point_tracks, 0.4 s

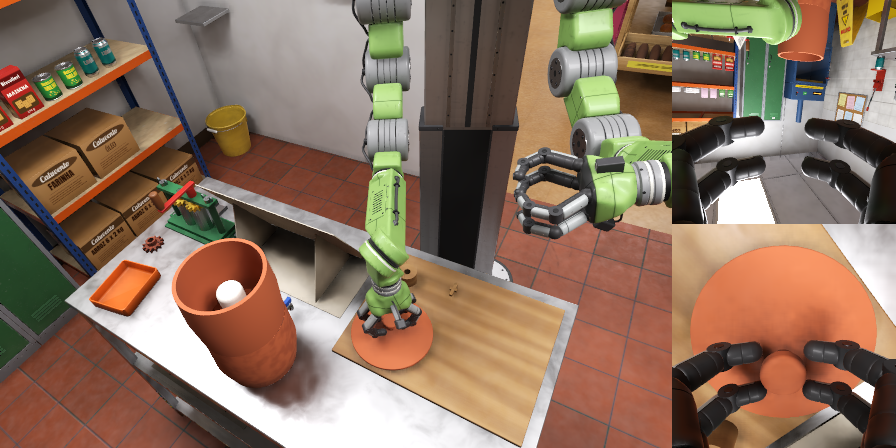R 125 230 1009, 14 70 70, -95 28 -9, 30, tips 18 -23 130, 18 23 130, -18 23 130, -18 -23 130. L 259 -41 647, -93 8 36, -17 76 -63, 30, tips 18 23 131, 18 -23 131, -18 -23 130, -18 23 131. Base. Camera 936, -14 -70 -70
0: (386.7, 292.9, 0.925)
1: (400.0, 320.4, 1.012)
2: (379.2, 327.1, 1.007)
3: (0.018, -0.023, 0.130)
4: (0.018, 0.023, 0.130)
5: (-0.018, 0.023, 0.130)
6: (-0.018, -0.023, 0.130)
10: (606.5, 186.0, 0.604)
11: (513.6, 207.8, 0.631)
12: (510.9, 183.3, 0.662)
13: (0.018, 0.023, 0.131)
14: (0.018, -0.023, 0.131)
15: (-0.018, -0.023, 0.130)
16: (-0.018, 0.023, 0.131)
base: (0.000, 0.000, 0.000)

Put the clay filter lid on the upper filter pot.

0: (386.9, 293.1, 0.925)
1: (398.0, 321.4, 1.011)
2: (381.5, 326.7, 1.007)
3: (0.018, -0.017, 0.130)
4: (0.018, 0.018, 0.130)
5: (-0.018, 0.018, 0.130)
6: (-0.018, -0.018, 0.130)
10: (606.6, 186.1, 0.604)
11: (513.6, 207.9, 0.631)
12: (510.9, 183.4, 0.662)
16: (-0.018, 0.023, 0.130)
